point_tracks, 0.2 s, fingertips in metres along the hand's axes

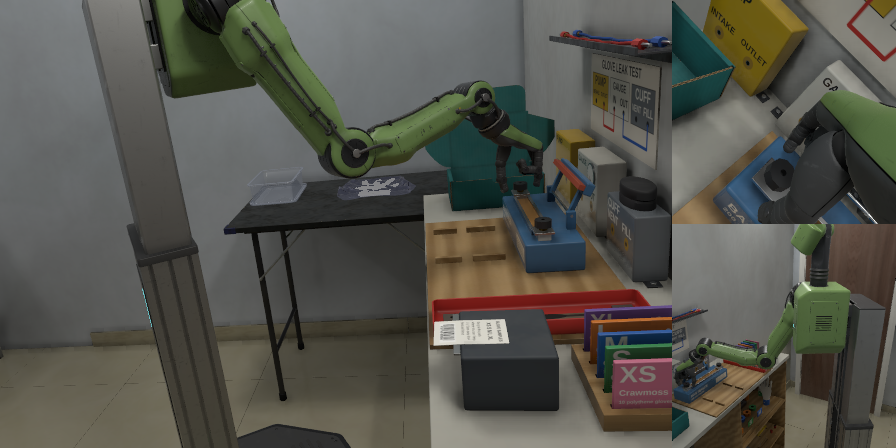R 393 -87 1261, 12 94 31, 97 -17 15, 37, tips 15 12 125, 15 84 126, 6 43 74, -10 40 66. Base. Camera 1317, -12 -94 -31
0: (518.0, 126.5, 1.224)
1: (506.8, 184.6, 1.257)
2: (531.8, 180.2, 1.265)
3 thumb: (0.015, 0.012, 0.125)
4 index: (0.015, 0.084, 0.126)
5 middle: (0.006, 0.043, 0.074)
6 ring: (-0.010, 0.040, 0.066)
base: (0.000, 0.000, 0.000)

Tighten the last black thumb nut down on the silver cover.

0: (518.1, 126.4, 1.223)
1: (507.0, 184.5, 1.256)
2: (531.7, 180.2, 1.264)
4 index: (0.016, 0.084, 0.126)
5 middle: (0.006, 0.044, 0.073)
